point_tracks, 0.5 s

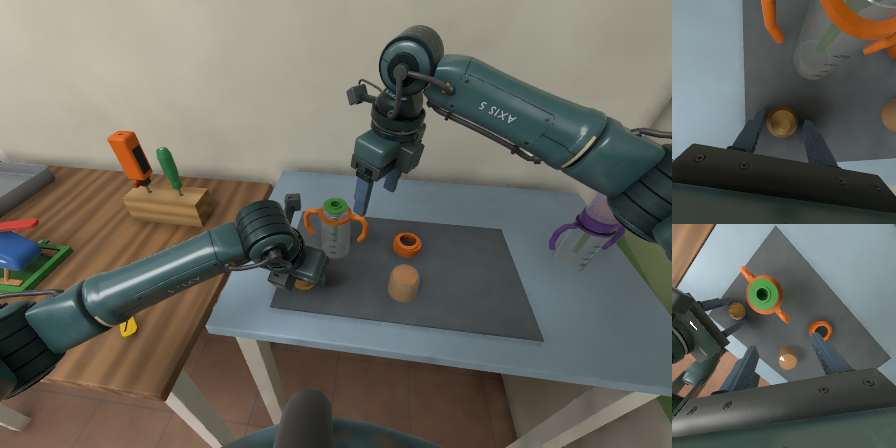R 66 -48 505, -10 67 74, 66 -51 55, 74. L -58 97 570, 15 43 89, 93 24 -27, 52. Base. Camera 472, 0 -74 -67
0: (392.4, 129.0, 0.416)
1: (357.6, 208.0, 0.479)
2: (391.1, 181.7, 0.530)
10: (285.0, 253.3, 0.463)
11: (321.9, 280.8, 0.560)
12: (286.7, 269.7, 0.580)
base: (0.000, 0.000, 0.000)

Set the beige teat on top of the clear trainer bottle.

0: (400.3, 142.0, 0.442)
1: (370.4, 218.2, 0.500)
2: (395.5, 189.4, 0.557)
10: (284.5, 253.0, 0.463)
11: (315.4, 278.8, 0.563)
12: (292.5, 271.3, 0.576)
